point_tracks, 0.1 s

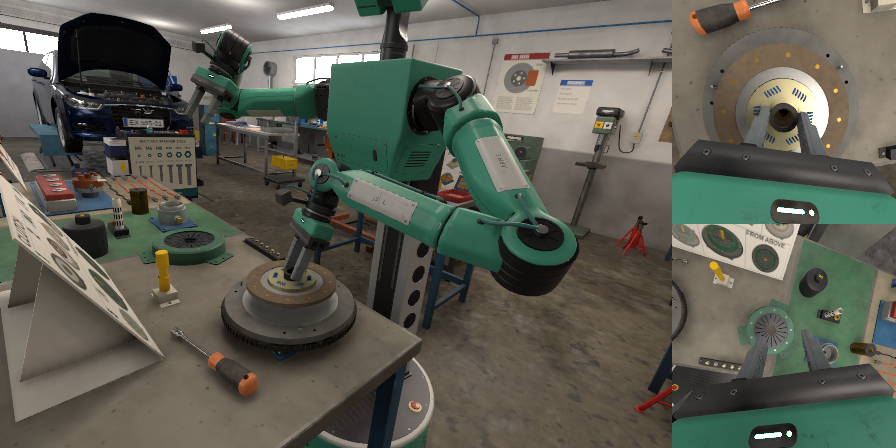R -373 -292 894, -47 88 0, -86 -46 23, 45. L -90 96 700, -39 91 15, -44 -33 84, 37. Base. Camera 445, 9 -94 -33
0: (217.9, 75.7, 0.895)
1: (206.0, 119.5, 0.887)
2: (187.6, 110.2, 0.902)
10: (314.2, 216.8, 0.682)
11: (288.1, 262.8, 0.723)
12: (297.1, 274.7, 0.676)
base: (0.000, 0.000, 0.000)

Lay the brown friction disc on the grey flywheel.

0: (218.2, 75.7, 0.895)
1: (206.3, 119.4, 0.887)
2: (187.9, 110.1, 0.902)
10: (314.6, 215.4, 0.681)
11: (291.1, 265.1, 0.707)
12: (294.3, 269.4, 0.690)
